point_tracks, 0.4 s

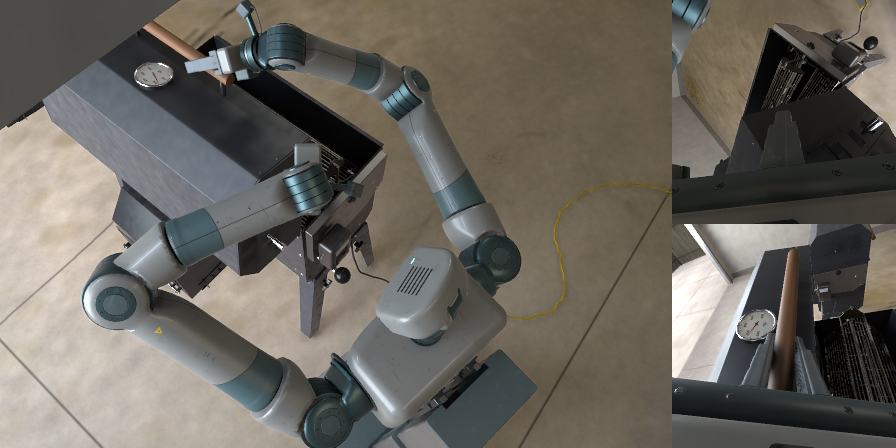R -303 -349 1096, -81 -6 59, 55 -43 71, 27. L -58 -113 1063, -4 -21 98, -1 98 21, 0. Camera 2349, 2 -44 -90
0: (234.5, 56.4, 1.026)
1: (188.8, 66.1, 1.080)
2: (204.9, 61.8, 1.113)
10: (307.1, 176.4, 0.946)
11: (307.7, 174.6, 1.065)
12: (307.7, 165.2, 1.061)

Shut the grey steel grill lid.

0: (272.8, 34.9, 1.091)
1: (231.5, 44.0, 1.153)
2: (237.5, 42.7, 1.168)
10: (310.1, 180.4, 0.960)
11: (312.3, 174.6, 1.079)
12: (312.5, 165.4, 1.073)
